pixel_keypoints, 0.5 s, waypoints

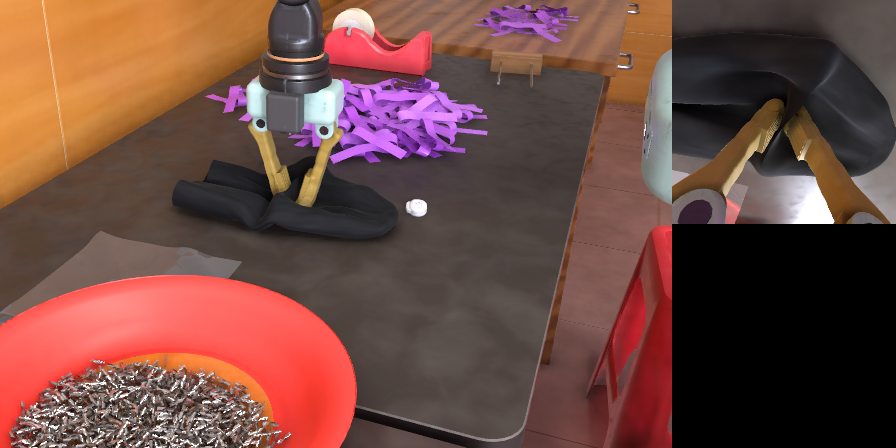R -42 -30 808, -3 89 46, 97 13 -19, 4. Camera 1026, 2 -88 -47

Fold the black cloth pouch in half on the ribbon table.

R473197460439368463466378466
